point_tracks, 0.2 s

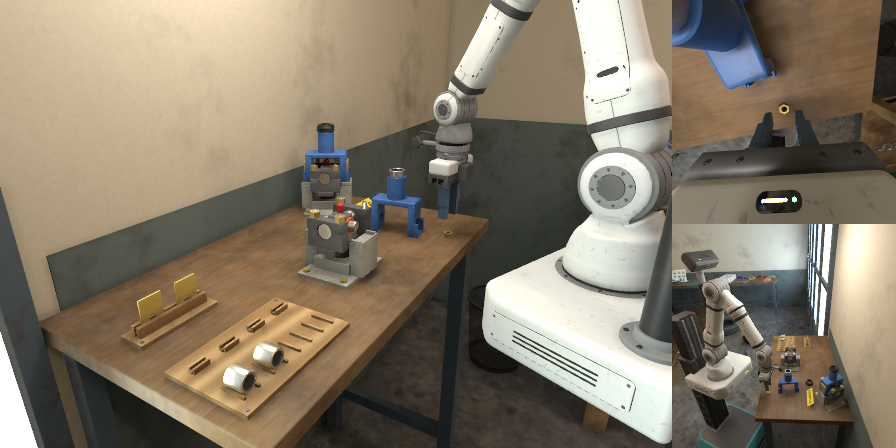R 249 -29 1034, 2 93 36, 66 -28 70, 32. Base. Camera 407, -2 -93 -36
0: (450.7, 156.7, 0.991)
1: (441.2, 213.0, 1.016)
2: (452.5, 206.9, 1.052)
base: (0.000, 0.000, 0.000)

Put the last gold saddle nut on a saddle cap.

0: (451.0, 165.2, 0.997)
1: (441.4, 220.9, 1.022)
2: (452.9, 214.6, 1.058)
